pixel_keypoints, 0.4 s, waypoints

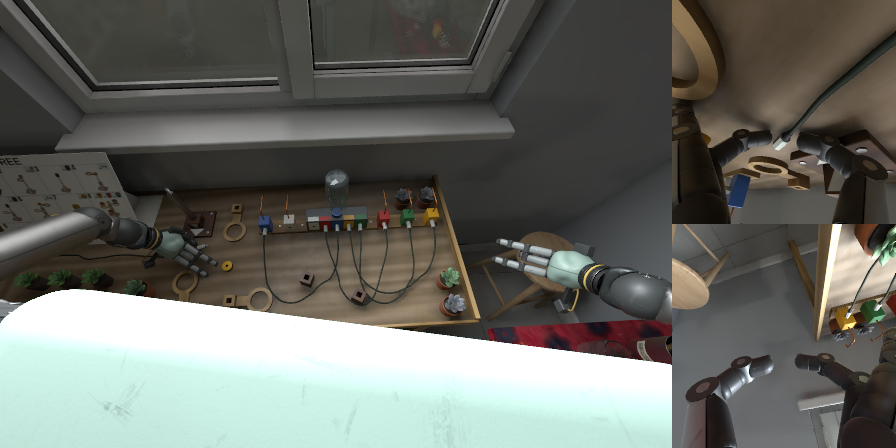R 504 78 664, -4 -18 98, -99 -14 -7, 21, tips 0 -20 129, 23 102 129, 0 19 130, -23 103 129. L -452 82 863, 37 26 89, -64 -62 45, 24, tips 0 22 127, 23 -100 132, 0 -20 130, -23 -97 134. Base. Camera 1556, 0 -49 -87

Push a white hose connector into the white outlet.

R740570501t500500500i500500500m500500500r500500500 L330526499361528501367544496t500507504i500495495m500499500r500494495 B500500500
